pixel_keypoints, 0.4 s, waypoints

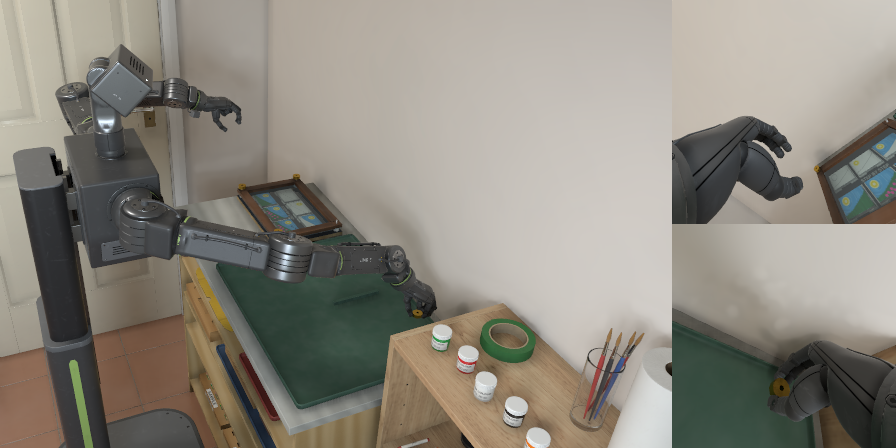R 208 226 1734, -5 85 52, 99 -1 12, 18, tips 13 23 104, 20 53 106, 5 54 105, -8 34 49, -18 33 44. L -319 -303 2073, 31 67 67, -80 56 -20, 33, tips 13 -16 104, 20 -62 106, 5 -62 105, -8 -34 56, -18 -33 50. Base. Camera 2000, 6 -85 -52

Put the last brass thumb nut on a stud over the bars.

R587568496576625497585624496t501511497i499494498m500494498r500501499l500501499 L378303500387358500403342501t500500500i500500500m500500500r500500500l500500500
